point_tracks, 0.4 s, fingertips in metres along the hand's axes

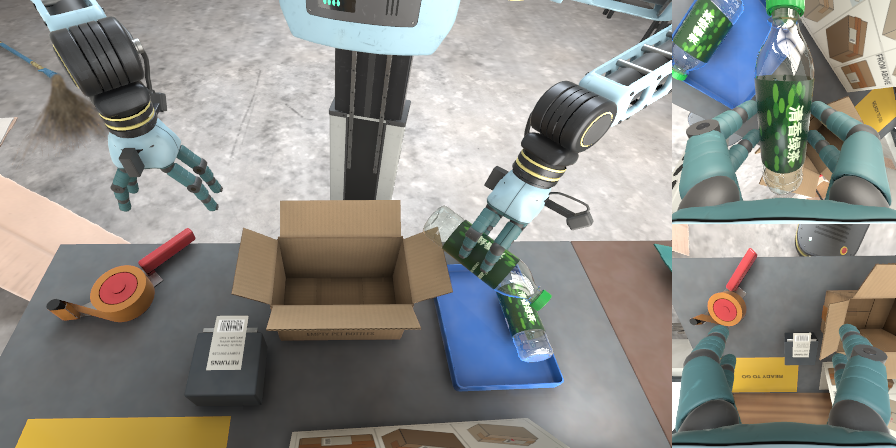R -256 -45 573, -1 61 79, 100 -1 1, 112, tips 19 -66 131, 19 66 131, -19 66 131, -19 -66 131. L 235 38 582, -23 76 60, -65 34 -68, 52, tips 19 34 131, 19 -34 131, -19 -35 131, -19 34 131. Base. Camera 739, 1 -61 -79
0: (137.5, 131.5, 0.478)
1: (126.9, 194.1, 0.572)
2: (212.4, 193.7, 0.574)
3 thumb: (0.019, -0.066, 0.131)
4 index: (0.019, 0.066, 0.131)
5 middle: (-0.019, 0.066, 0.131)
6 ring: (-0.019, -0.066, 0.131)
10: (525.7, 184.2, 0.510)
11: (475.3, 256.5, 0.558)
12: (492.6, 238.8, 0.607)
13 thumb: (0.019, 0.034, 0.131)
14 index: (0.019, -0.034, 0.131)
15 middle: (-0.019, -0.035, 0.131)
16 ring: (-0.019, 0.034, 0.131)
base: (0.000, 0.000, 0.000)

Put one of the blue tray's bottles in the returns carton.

0: (136.9, 132.1, 0.478)
1: (126.4, 194.6, 0.573)
2: (211.9, 194.2, 0.574)
10: (436.2, 178.5, 0.514)
11: (410.8, 256.0, 0.560)
12: (417.5, 235.9, 0.605)
13 thumb: (0.019, 0.031, 0.130)
14 index: (0.019, -0.028, 0.130)
15 middle: (-0.019, -0.027, 0.130)
16 ring: (-0.019, 0.027, 0.130)
